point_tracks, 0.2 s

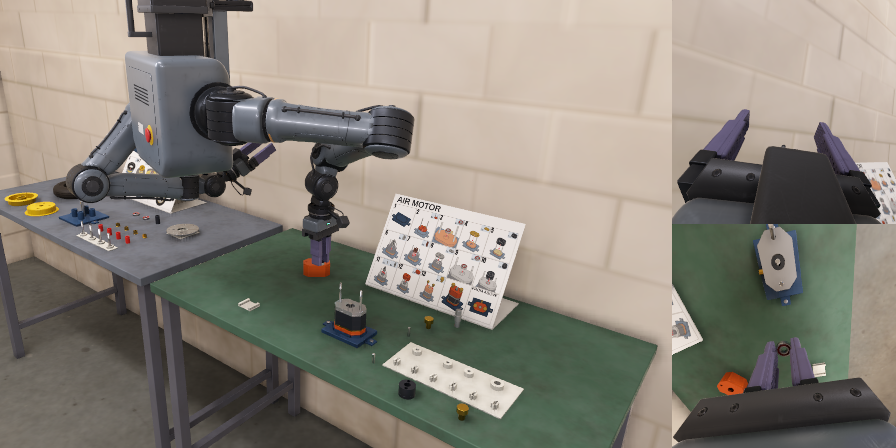R -41 93 1498, -2 94 35, -63 26 -73, 21. L -231 -252 1795, 74 -62 24, 52 31 -80, 94. Base. Camera 1640, 2 -94 -35
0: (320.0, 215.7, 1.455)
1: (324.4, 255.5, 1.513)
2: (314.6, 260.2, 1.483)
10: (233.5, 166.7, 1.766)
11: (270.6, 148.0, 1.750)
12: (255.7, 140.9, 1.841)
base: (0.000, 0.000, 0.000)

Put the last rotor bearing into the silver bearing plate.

0: (335.3, 220.5, 1.415)
1: (336.8, 262.6, 1.464)
2: (332.0, 265.0, 1.450)
10: (233.5, 166.7, 1.766)
11: (270.7, 147.9, 1.750)
12: (255.7, 140.9, 1.841)
